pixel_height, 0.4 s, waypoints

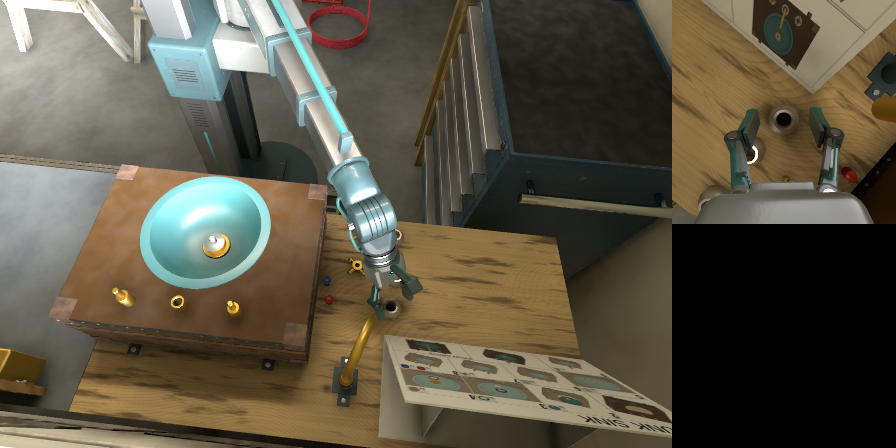R 145 776 249, 28 87 -41, -82 0 -57, 64. Camera 823, 3 87 49, 100 -3 0

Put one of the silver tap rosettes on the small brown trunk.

R391306021500500500499
